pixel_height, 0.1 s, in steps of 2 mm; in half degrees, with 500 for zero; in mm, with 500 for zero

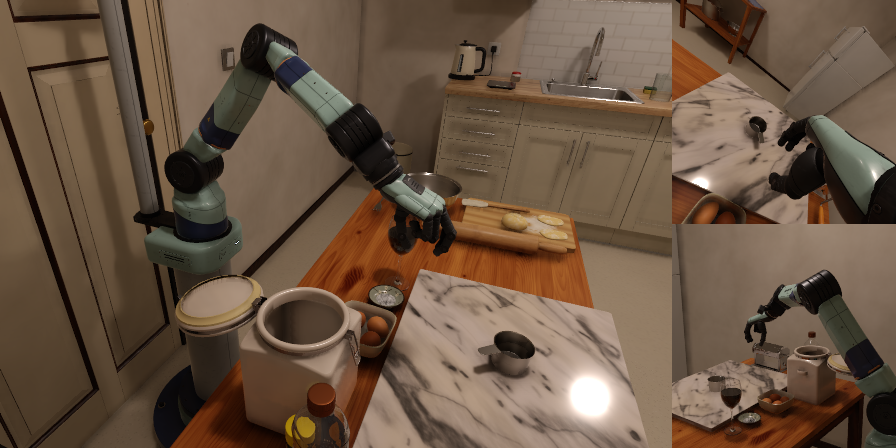R 170 399 667, 11 99 -4, 92 -12 -37, 42, tips 15 18 124, 24 75 125, 6 75 125, -10 40 66, -22 39 60. Camera 1410, 2 48 88, 100 -3 0

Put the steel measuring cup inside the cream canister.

R456265487499501497501t500500500i500500500m500500500r500500500l501500499
